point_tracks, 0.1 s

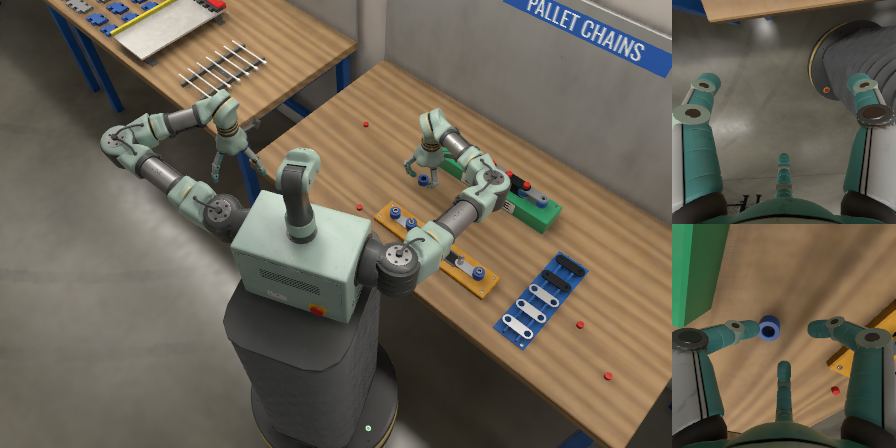R 289 -151 1800, 3 57 82, -70 60 -39, 60, tips 0 -38 140, 33 18 139, -32 19 139. L -295 -178 1689, 4 56 83, 94 27 -23, 142, tips 0 82 147, 71 -41 147, -71 -41 147. Base. Camera 2294, -4 -56 -83
0: (428.8, 150.8, 1.701)
1: (432.6, 168.9, 1.816)
2: (416.8, 183.0, 1.785)
3: (0.000, -0.038, 0.140)
4: (0.033, 0.018, 0.139)
5: (-0.032, 0.019, 0.139)
10: (229.3, 136.3, 1.590)
11: (261.4, 170.5, 1.671)
12: (213.3, 157.3, 1.708)
13: (0.000, 0.082, 0.147)
14: (0.071, -0.041, 0.147)
15: (-0.071, -0.041, 0.147)
base: (0.000, 0.000, 0.000)

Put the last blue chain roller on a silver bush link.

0: (426.8, 148.5, 1.727)
1: (431.0, 166.4, 1.841)
2: (415.3, 180.4, 1.811)
3: (0.000, -0.038, 0.139)
4: (0.032, 0.019, 0.139)
10: (229.3, 136.4, 1.590)
11: (261.4, 170.5, 1.671)
12: (213.2, 157.4, 1.707)
